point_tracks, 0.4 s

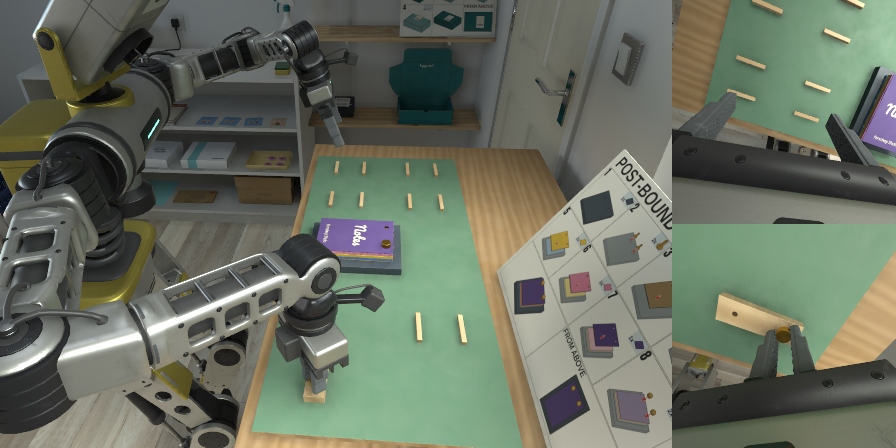R -31 218 684, 1 81 58, 51 50 -70, 16. L 3 -214 1087, 36 75 56, 3 58 -81, 110. Base. Camera 615, -2 -81 -58
0: (309.8, 317.8, 0.614)
1: (307.3, 367.5, 0.697)
2: (319.6, 386.1, 0.672)
10: (316.0, 79.5, 1.020)
11: (337.4, 141.2, 1.034)
12: (335.3, 116.6, 1.139)
base: (0.000, 0.000, 0.000)

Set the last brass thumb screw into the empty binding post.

0: (312.4, 286.1, 0.598)
1: (311.6, 345.0, 0.675)
2: (320.0, 354.3, 0.662)
10: (316.0, 79.5, 1.020)
11: (337.3, 141.1, 1.034)
12: (335.3, 116.6, 1.139)
